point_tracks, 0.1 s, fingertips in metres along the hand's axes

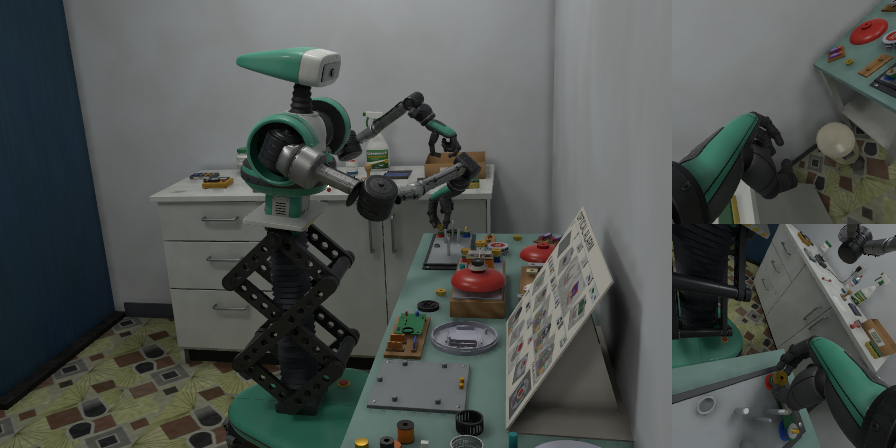R 319 2 2088, 7 96 28, -52 -21 83, 21, tips 15 30 124, 23 67 125, 7 65 125, -10 40 65, -21 39 60. L 370 -222 2337, 7 96 28, -94 -3 33, 12, tips 18 -28 106, 18 -66 108, 6 -43 74, -10 -40 66, -22 -39 59. Base. Camera 648, -7 -96 -28
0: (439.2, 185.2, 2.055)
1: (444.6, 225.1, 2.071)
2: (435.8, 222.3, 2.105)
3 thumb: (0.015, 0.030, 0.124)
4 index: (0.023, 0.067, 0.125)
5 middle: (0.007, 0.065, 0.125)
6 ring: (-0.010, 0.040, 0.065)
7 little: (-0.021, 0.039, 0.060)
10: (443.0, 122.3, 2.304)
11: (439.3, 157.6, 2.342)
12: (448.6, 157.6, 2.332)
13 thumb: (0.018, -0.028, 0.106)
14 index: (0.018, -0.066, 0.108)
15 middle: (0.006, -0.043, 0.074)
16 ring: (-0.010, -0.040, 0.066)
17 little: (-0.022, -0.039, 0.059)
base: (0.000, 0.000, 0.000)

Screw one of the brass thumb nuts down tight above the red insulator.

0: (438.6, 185.4, 2.054)
1: (441.2, 224.9, 2.076)
2: (438.4, 223.0, 2.098)
3 thumb: (0.015, 0.038, 0.122)
4 index: (0.023, 0.063, 0.124)
5 middle: (0.006, 0.062, 0.124)
6 ring: (-0.010, 0.040, 0.062)
7 little: (-0.021, 0.039, 0.057)
10: (442.8, 122.2, 2.303)
11: (439.1, 157.5, 2.342)
12: (448.5, 157.4, 2.331)
14 index: (0.017, -0.066, 0.107)
17 little: (-0.021, -0.039, 0.059)
